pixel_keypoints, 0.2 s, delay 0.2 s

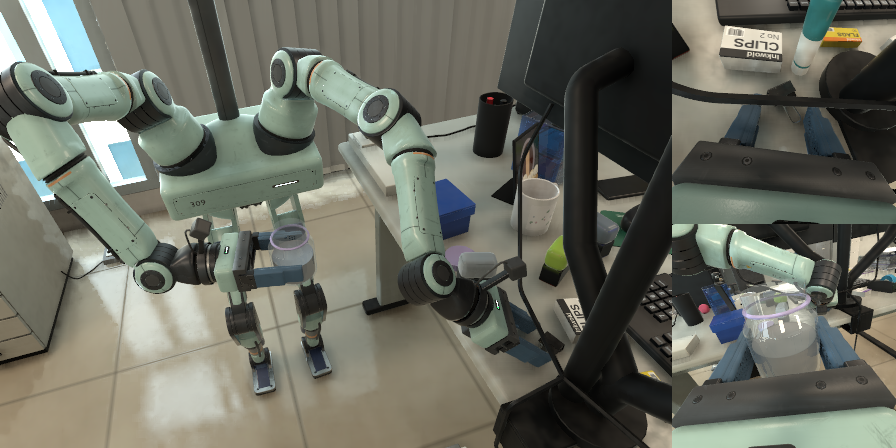R -66 52 705, 100 -9 1, 6 62 -78, 72. L 316 188 690, 83 48 29, -10 63 -77, 52. Camera 619, -7 -78 -63

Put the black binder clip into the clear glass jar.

R386556500459522494459572506 L638616515698691515687637514
